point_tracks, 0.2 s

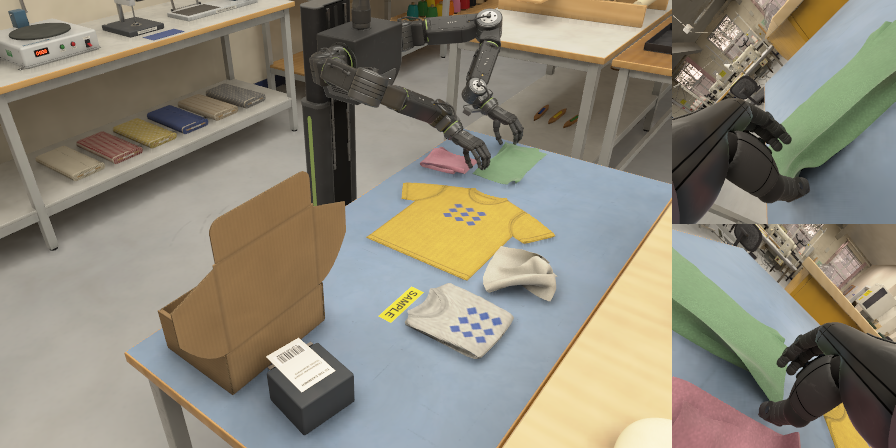R 438 -182 1815, 27 90 35, 71 6 -70, 40, tips 12 13 105, 18 65 105, 3 66 105, -10 65 102, -23 67 92. L 569 -274 1946, 27 90 35, -71 -6 70, 39, tips 13 -13 105, 18 -65 106, 3 -65 106, -11 -65 102, -23 -67 92. Base. Camera 882, -4 -84 -55
0: (469.7, 126.7, 1.773)
1: (468.6, 164.0, 1.836)
2: (485.7, 163.7, 1.794)
3: (0.012, 0.013, 0.105)
4: (0.018, 0.065, 0.105)
5: (0.003, 0.066, 0.105)
6: (-0.010, 0.065, 0.102)
7: (-0.023, 0.067, 0.092)
10: (500.9, 104.9, 1.904)
11: (499.0, 140.4, 1.967)
12: (515.5, 139.6, 1.925)
13: (0.013, -0.013, 0.105)
14: (0.018, -0.065, 0.106)
15: (0.003, -0.065, 0.106)
16: (-0.011, -0.065, 0.102)
17: (-0.023, -0.067, 0.092)
base: (0.000, 0.000, 0.000)

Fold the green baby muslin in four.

0: (469.2, 126.5, 1.773)
1: (467.8, 163.7, 1.837)
2: (484.9, 163.6, 1.795)
3: (0.013, 0.014, 0.104)
5: (0.003, 0.065, 0.105)
6: (-0.010, 0.066, 0.102)
10: (500.6, 104.4, 1.904)
11: (498.3, 139.8, 1.968)
12: (514.8, 139.2, 1.927)
13: (0.013, -0.013, 0.104)
14: (0.018, -0.065, 0.105)
15: (0.004, -0.065, 0.105)
16: (-0.010, -0.066, 0.102)
17: (-0.023, -0.068, 0.092)
